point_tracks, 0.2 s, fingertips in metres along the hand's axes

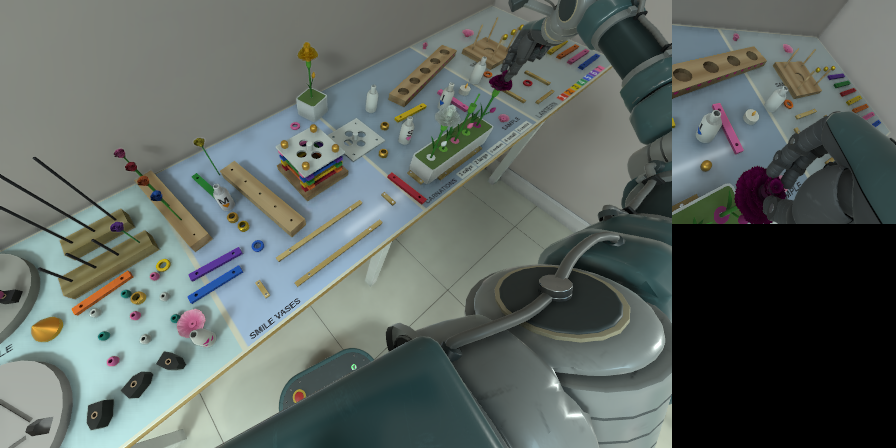R 418 -369 665, -5 44 90, 29 -85 43, 13, tips 15 31 125, 24 60 127, 7 58 126, -10 41 62, -21 40 56. Base. Head -26 60. Camera 619, 0 -49 -87
0: (545.0, 14.0, 0.557)
1: (508.5, 74.0, 0.658)
2: (508.7, 65.5, 0.672)
3 thumb: (0.015, 0.031, 0.125)
4 index: (0.024, 0.060, 0.127)
5 middle: (0.007, 0.058, 0.126)
6 ring: (-0.010, 0.041, 0.062)
7 little: (-0.021, 0.040, 0.056)
base: (0.000, 0.000, 0.000)
head: (-0.450, 1.051)

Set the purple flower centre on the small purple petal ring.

0: (544.9, 14.3, 0.558)
1: (508.4, 74.6, 0.657)
2: (508.7, 65.5, 0.673)
3 thumb: (0.015, 0.030, 0.125)
4 index: (0.024, 0.061, 0.127)
5 middle: (0.007, 0.061, 0.126)
